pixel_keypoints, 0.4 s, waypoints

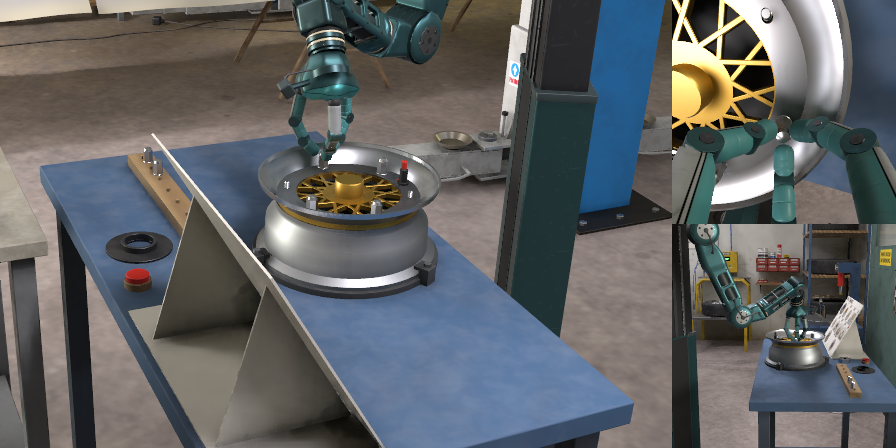R -20 -120 1782, -5 90 44, -30 -44 85, 14, tips 0 -16 152, 13 7 151, -14 8 151. Base. Camera 813, 4 -90 -44

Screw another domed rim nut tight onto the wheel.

R490288502491397506482392497t500517492i481489488m519489489 B500500500
